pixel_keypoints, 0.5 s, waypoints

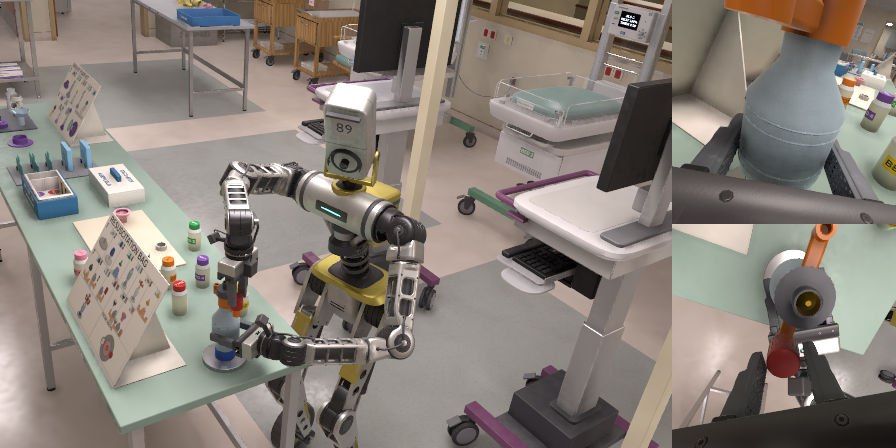R -243 179 1604, -10 88 46, 41 -39 83, 37. L -294 276 1710, -90 -21 39, 44 -38 81, 70. Base. Camera 1159, 10 -88 -46

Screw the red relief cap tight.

R402544500402616499401597501 L426673499396643498378668502 B500500500
